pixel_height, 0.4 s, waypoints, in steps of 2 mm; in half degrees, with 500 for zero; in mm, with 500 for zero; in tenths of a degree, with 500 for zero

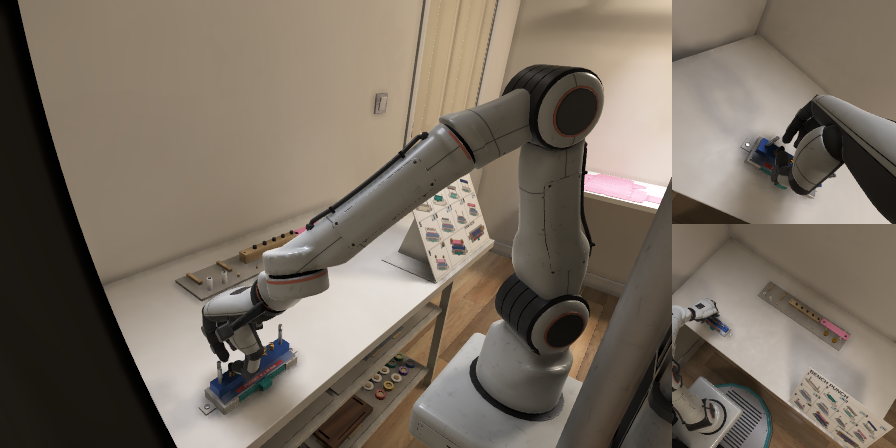R -153 545 558, -1 100 2, -76 -2 65, 7, tips 25 46 155, 25 87 157, 9 62 105, -14 57 94, -30 56 84. Base. Camera 1406, 3 41 91, 100 -7 0

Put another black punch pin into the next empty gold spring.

R233343445500500500501t500500500i500499500m500500500r500500500l501500500 B500500500
